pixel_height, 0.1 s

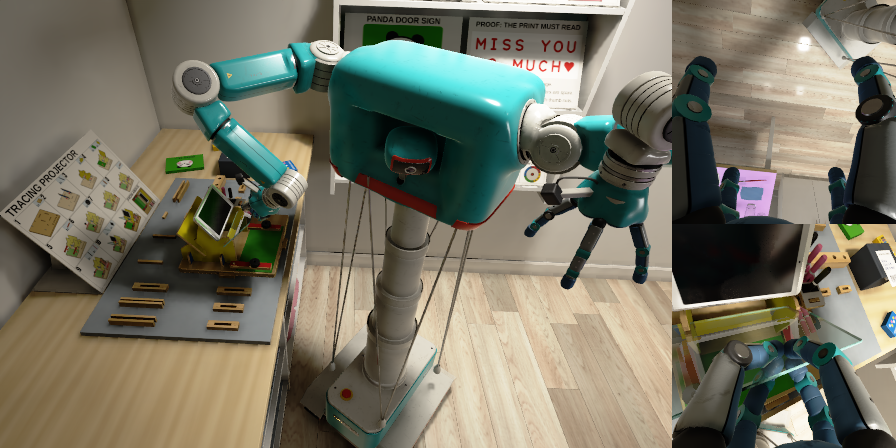R -209 682 898, -53 66 54, 80 17 58, 6, tips 0 -9 123, 9 0 123, 0 10 123, -10 0 123. L 361 398 433, 0 100 0, -78 0 62, 126, tips 0 73 123, 73 0 123, 0 -73 123, -73 0 123. Base. Camera 862, 1 63 77, 100 -2 0

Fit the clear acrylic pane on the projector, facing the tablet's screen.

R252206180500500500510t500493500i508500500m500506500r493500500 L581251464 B500500500
